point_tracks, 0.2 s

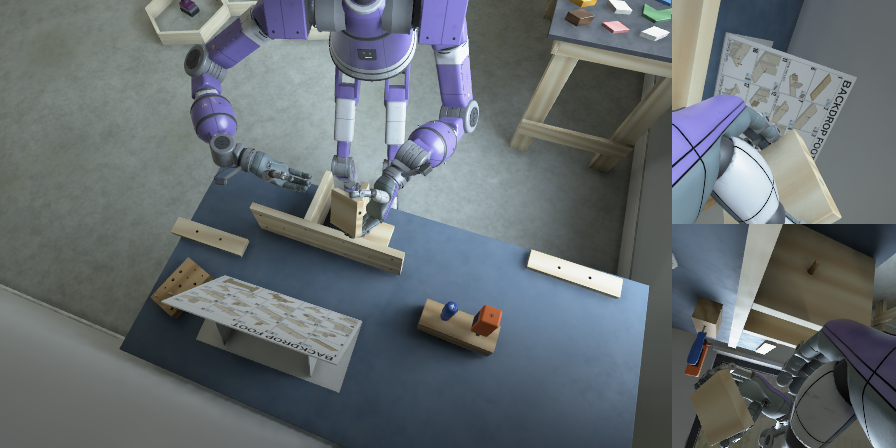R -99 -107 1106, 73 23 -64, 59 27 76, 44, tips 15 17 124, 21 76 125, 4 76 126, -13 77 122. L 41 -22 1016, -80 22 -55, 3 -91 -41, 84, tips 15 2 124, 21 -96 125, 4 -97 125, -12 -97 121. Base. Camera 1194, -8 -41 -91
0: (266.3, 173.6, 1.184)
1: (287.5, 176.7, 1.082)
2: (304.0, 185.4, 1.131)
3: (0.015, 0.017, 0.124)
4: (0.021, 0.076, 0.125)
5: (0.004, 0.076, 0.126)
6: (-0.013, 0.077, 0.122)
10: (389.9, 203.4, 1.083)
11: (353.5, 192.7, 0.994)
12: (351.3, 233.6, 1.038)
13: (0.015, 0.002, 0.124)
14: (0.021, -0.096, 0.125)
15: (0.004, -0.097, 0.125)
16: (-0.012, -0.097, 0.121)
base: (0.000, 0.000, 0.000)

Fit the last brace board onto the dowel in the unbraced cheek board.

0: (282.1, 178.8, 1.179)
1: (300.2, 187.5, 1.074)
2: (319.0, 191.1, 1.119)
4: (0.021, 0.076, 0.126)
10: (389.9, 203.4, 1.082)
11: (353.3, 195.6, 0.997)
12: (351.4, 230.7, 1.034)
13: (0.016, -0.019, 0.125)
14: (0.021, -0.082, 0.127)
15: (0.004, -0.094, 0.126)
16: (-0.013, -0.093, 0.121)
